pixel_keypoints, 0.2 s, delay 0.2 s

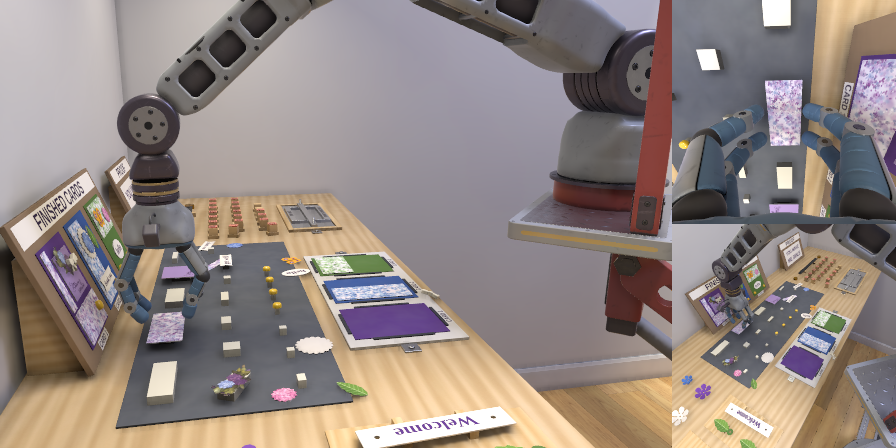R -237 114 807, 1 97 25, -98 6 -19, 43, tips 18 -30 146, 18 29 147, -18 29 146, -18 -29 147. Base. Camera 351, 0 -97 -24

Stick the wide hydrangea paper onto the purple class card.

R323509507353629506307635507t500500500i500500500m500500500r500500500 B500500500
